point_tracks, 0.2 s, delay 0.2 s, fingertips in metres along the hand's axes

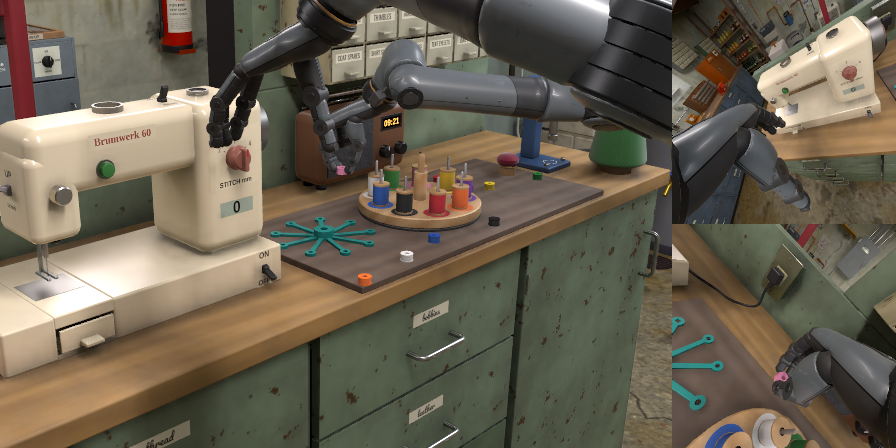R 11 -107 1618, -3 93 36, -87 -20 45, 12, tips 17 33 123, 25 61 124, 6 62 124, -13 41 57. L -64 -98 989, -1 94 34, 95 12 -29, 96, tips 17 13 122, 29 -106 123, 6 -107 125, -18 -107 121. Camera 538, 1 -94 -34
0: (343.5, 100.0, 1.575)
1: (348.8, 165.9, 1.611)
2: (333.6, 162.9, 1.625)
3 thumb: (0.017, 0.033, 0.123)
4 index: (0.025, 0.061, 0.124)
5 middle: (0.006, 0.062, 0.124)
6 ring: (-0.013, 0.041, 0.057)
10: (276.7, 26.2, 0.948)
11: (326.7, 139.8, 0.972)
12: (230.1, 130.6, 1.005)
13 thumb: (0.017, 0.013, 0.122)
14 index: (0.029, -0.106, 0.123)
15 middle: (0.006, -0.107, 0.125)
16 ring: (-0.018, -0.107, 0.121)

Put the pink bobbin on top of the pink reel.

0: (384.7, 70.7, 1.588)
1: (386.4, 136.3, 1.626)
2: (376.8, 134.5, 1.635)
3 thumb: (0.018, 0.042, 0.120)
4 index: (0.025, 0.056, 0.122)
5 middle: (0.006, 0.057, 0.122)
10: (276.6, 26.4, 0.949)
11: (326.5, 139.9, 0.973)
12: (230.1, 130.6, 1.006)
